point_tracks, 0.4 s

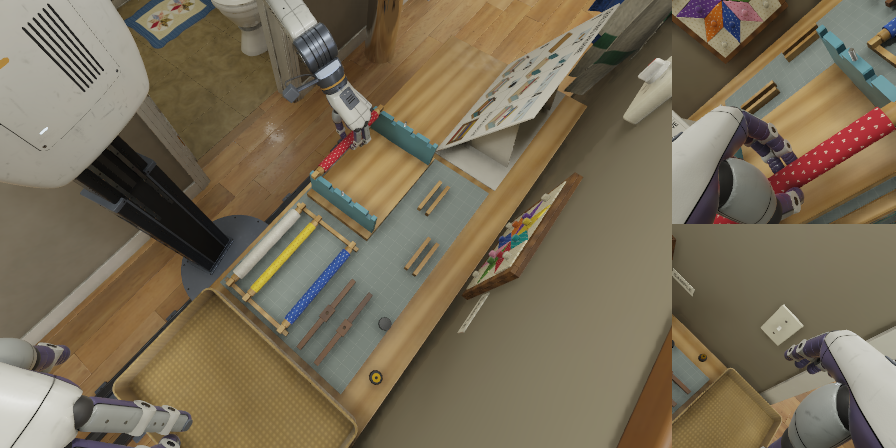R -173 129 256, 2 37 93, 90 41 -18, 96, tips 15 -12 123, 21 106 124, 4 106 125, -13 107 122, -28 104 102. L 32 -209 819, 1 36 93, -77 -59 24, 19, tips 15 -30 124, 23 -64 125, 6 -64 125, -10 -42 56, -22 -42 50. Base. Camera 802, -2 -37 -93
0: (-68.2, 419.1, 0.144)
1: (54.2, 354.8, 0.266)
2: (171.1, 429.5, 0.246)
3: (0.015, -0.012, 0.123)
4: (0.021, 0.106, 0.124)
5: (0.004, 0.106, 0.125)
6: (-0.013, 0.107, 0.122)
7: (-0.028, 0.104, 0.102)
10: (349.5, 104.5, 0.707)
11: (342.0, 134.1, 0.823)
12: (354.4, 142.6, 0.814)
13: (0.015, -0.030, 0.124)
14: (0.023, -0.064, 0.125)
15: (0.006, -0.064, 0.125)
16: (-0.010, -0.042, 0.056)
17: (-0.022, -0.042, 0.050)
base: (0.000, 0.000, 0.000)

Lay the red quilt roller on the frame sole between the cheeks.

0: (-68.5, 419.5, 0.144)
1: (54.0, 354.9, 0.266)
2: (170.9, 429.7, 0.246)
10: (349.5, 105.5, 0.709)
11: (344.4, 136.5, 0.824)
12: (352.1, 141.7, 0.818)
13: (0.016, -0.043, 0.120)
14: (0.022, -0.057, 0.123)
15: (0.006, -0.058, 0.123)
16: (-0.010, -0.041, 0.057)
17: (-0.021, -0.041, 0.051)
